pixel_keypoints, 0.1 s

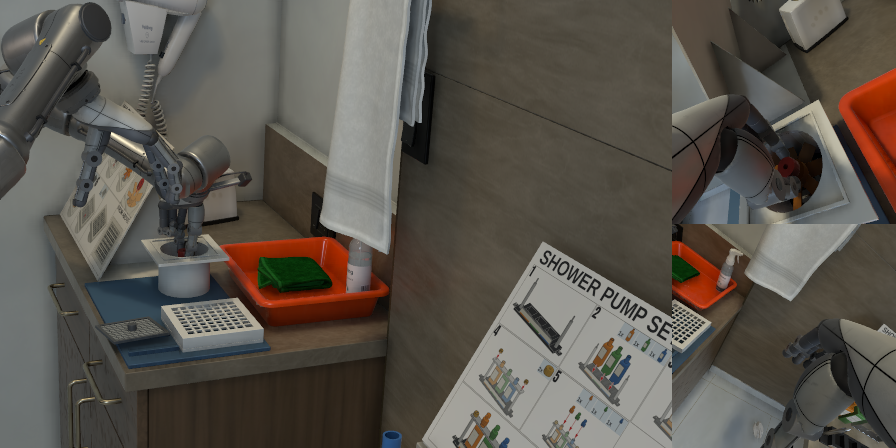R -290 -41 1496, -6 95 32, 93 -6 35, 104, tips 9 -10 133, 25 112 135, 7 113 135, -11 113 131. L -289 49 2084, -5 95 32, 53 30 -79, 11, tips 15 -31 134, 17 -71 135, 7 -46 80, -11 -44 71. Base. Camera 818, 6 -95 -32

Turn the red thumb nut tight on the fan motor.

R289325500244456500333449500 L350447500350540502349534499t501485496i502516495m500500497r500500497 B500500500
